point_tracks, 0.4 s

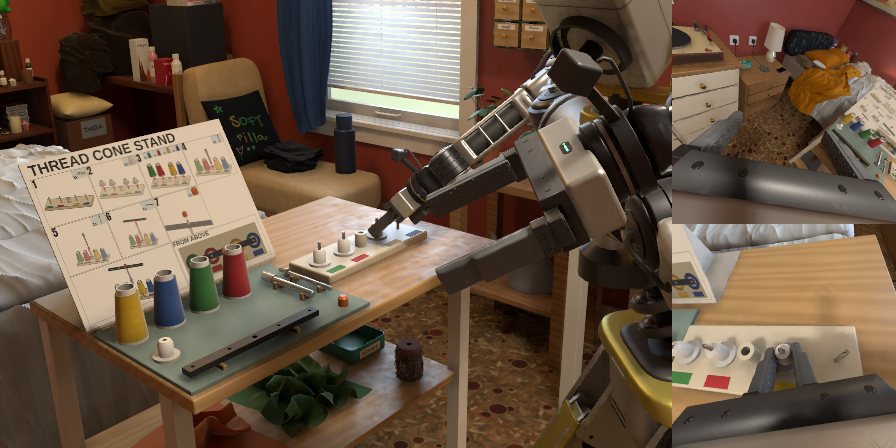R 86 7 1614, -61 55 57, 47 -32 82, 23. L 88 9 616, -86 43 26, 4 -46 89, 110. Base. Camera 1407, -4 -94 -34
0: (416.6, 192.3, 1.546)
1: (372.7, 229.8, 1.596)
2: (381.7, 223.0, 1.631)
10: (595.0, 165.2, 0.585)
11: (441.9, 198.4, 0.674)
12: (456.3, 278.0, 0.559)
base: (0.000, 0.000, 0.000)

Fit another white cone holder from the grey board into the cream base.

0: (416.5, 193.4, 1.546)
1: (375.1, 229.0, 1.606)
2: (379.3, 225.8, 1.622)
10: (594.8, 165.1, 0.585)
11: (441.7, 198.3, 0.674)
12: (456.1, 277.8, 0.559)
